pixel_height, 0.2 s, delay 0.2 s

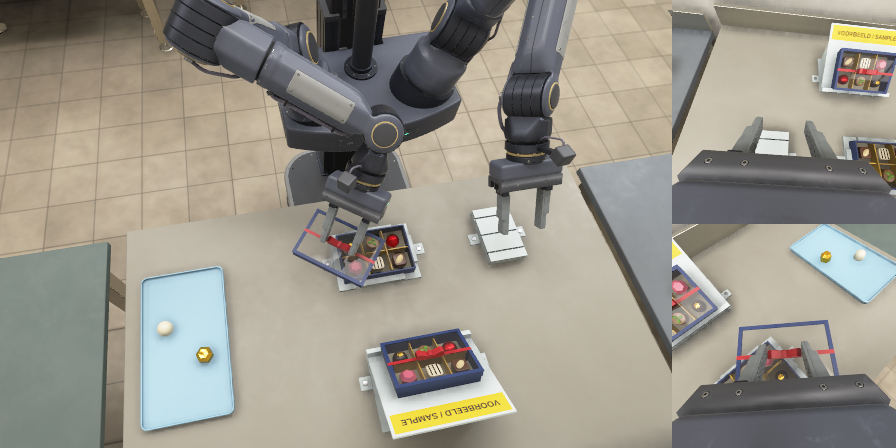R 27 751 338, -29 77 -57, -89 0 45, 48. L 354 704 356, 12 74 -66, -98 0 -18, 60. Camera 851, 2 89 45, 100 -3 0

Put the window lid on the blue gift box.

R357239098499464499495 L521223147500500500500
